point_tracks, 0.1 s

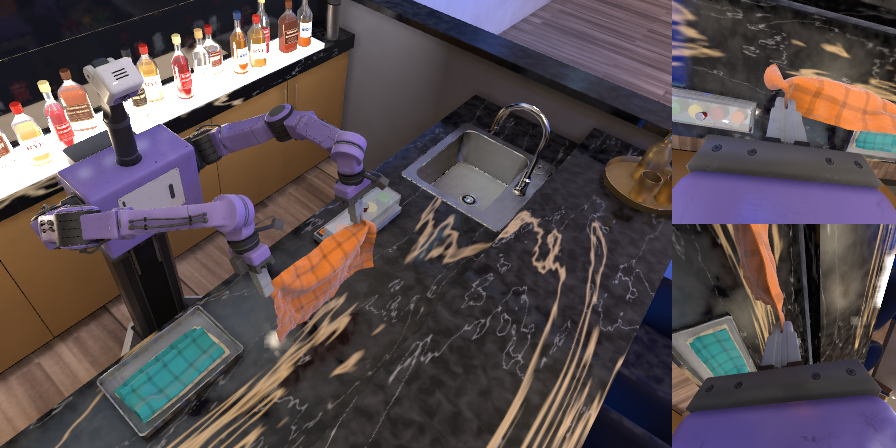R -163 152 1103, 28 84 46, 70 15 -70, 2. L 56 -17 1281, 12 79 61, -65 52 -55, 2. Base. Camera 1261, 8 -68 -73
0: (246.2, 246.1, 1.048)
1: (262.3, 287.2, 1.111)
2: (267.9, 289.5, 1.096)
10: (351.2, 179.2, 1.208)
11: (353.0, 218.7, 1.275)
12: (358.2, 214.4, 1.287)
base: (0.000, 0.000, 0.000)

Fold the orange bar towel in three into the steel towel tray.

0: (246.2, 246.1, 1.048)
1: (262.5, 287.3, 1.110)
2: (267.6, 289.4, 1.096)
10: (351.1, 179.1, 1.208)
11: (353.2, 218.4, 1.275)
12: (357.8, 214.6, 1.286)
